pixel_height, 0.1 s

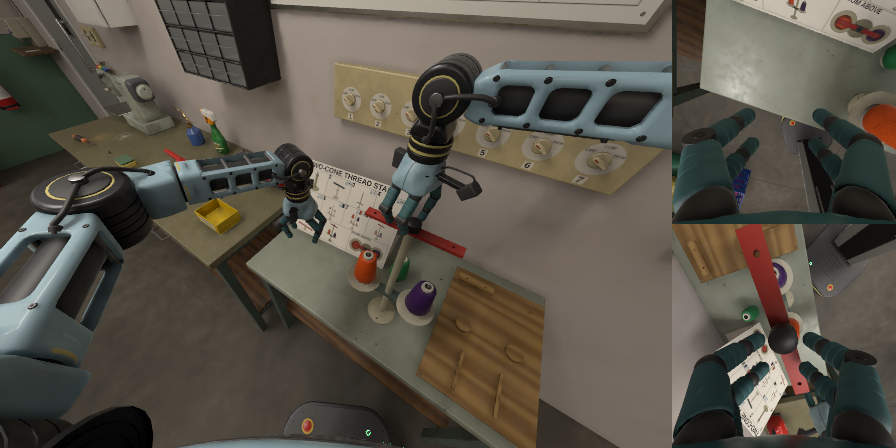R 136 311 305, 0 100 0, -77 0 -64, 38, tips 18 -27 131, 19 27 131, -19 25 130, -19 -25 131. L -90 483 414, 0 100 0, 97 0 -25, 59, tips 19 37 131, 19 -38 131, -19 -37 131, -19 37 131. Base. Camera 730, 0 74 68, 100 0 0

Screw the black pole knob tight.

R403219420500432501499t500500500i500500500m500501501r500500500 L303231248500500500499t500500500i500500500m500500500r500500500 B500500500
